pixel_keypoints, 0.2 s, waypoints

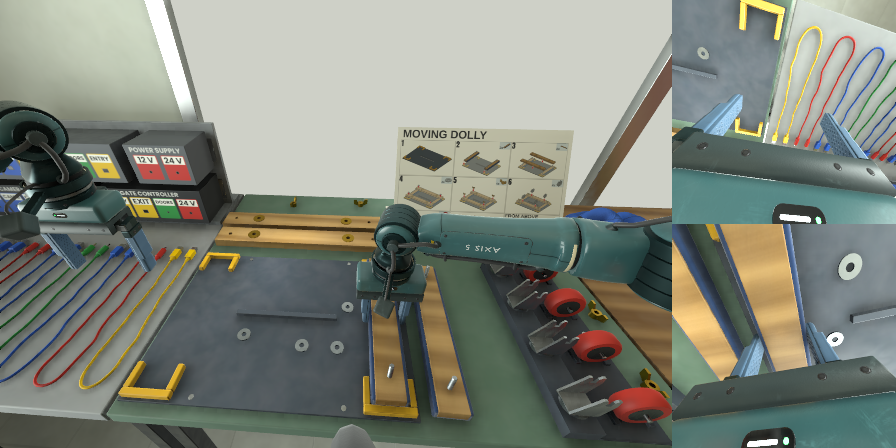R 91 175 534, 0 80 60, -100 -4 5, 57. L -361 60 449, 0 80 60, -100 -3 4, 110. Base. Camera 480, 0 -80 -60

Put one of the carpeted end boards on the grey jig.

R554572503563637503528635502 L234459500 B500500500
